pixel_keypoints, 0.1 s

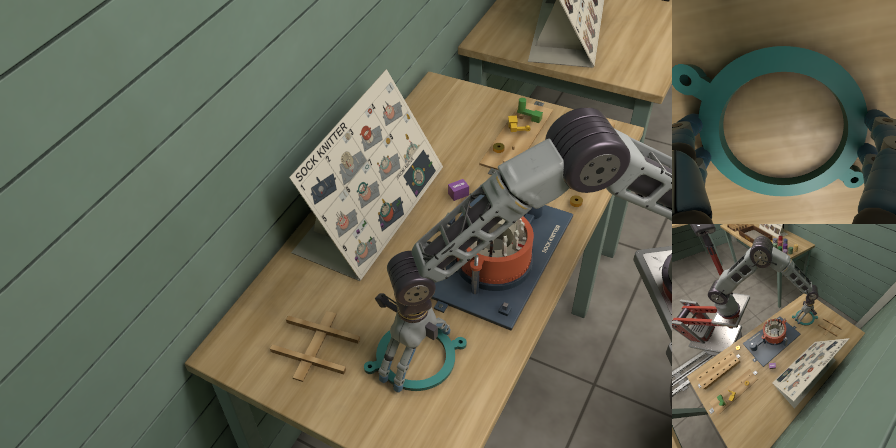R 164 269 1556, 11 68 73, 64 -61 47, 126, tips 18 -84 141, 18 83 141, -18 83 141, -18 -84 141. Camera 1335, -10 -68 -72

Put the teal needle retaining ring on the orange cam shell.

R577626485557715486598642487t500518507i500473509m500471509r500527509
